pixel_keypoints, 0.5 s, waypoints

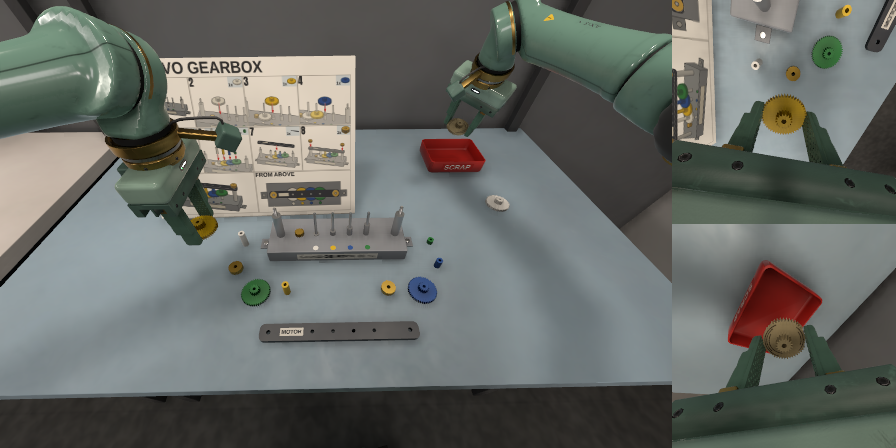R 290 -235 597, 3 37 93, -73 -63 27, 46. L -209 -1 387, 0 66 75, 2 75 -66, 46. Base. Head -8 49. Camera 414, 0 -66 -75

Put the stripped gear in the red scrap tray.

R648309577634372575613357562 L322397500356519509368478492 B500500500
